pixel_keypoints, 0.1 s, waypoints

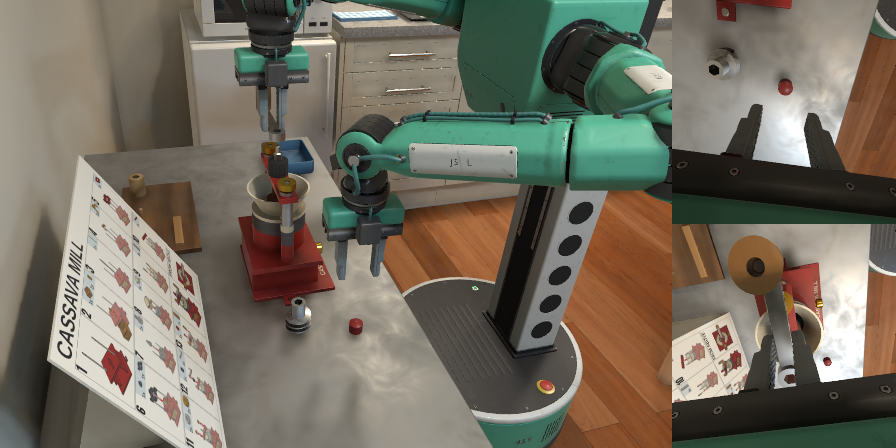R -107 -171 936, -5 83 55, 96 -12 27, 17. L 34 69 862, -5 83 56, 98 -8 20, 43. Camera 655, 5 -83 -55

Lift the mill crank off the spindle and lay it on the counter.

R442231543437336540449335535 L519396463533501465492505467
